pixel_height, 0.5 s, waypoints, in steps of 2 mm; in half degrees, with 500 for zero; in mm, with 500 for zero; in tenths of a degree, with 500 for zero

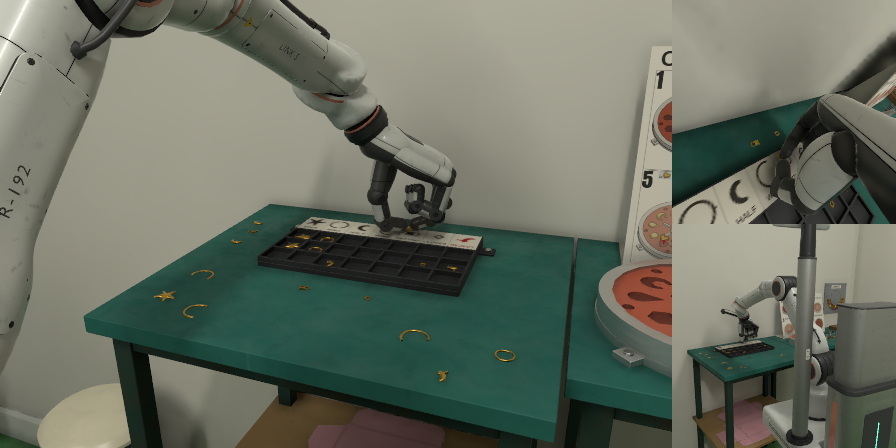R 110 331 867, -2 100 9, 98 0 21, 0, tips 24 52 155, 26 78 156, 9 63 92, -15 60 82, -31 59 74. Base. Camera 1198, -1 34 94, 100 2 0

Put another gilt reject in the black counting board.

R458247433499485499500t501504498i501498500m500500500r500500500l501500500 B500500500
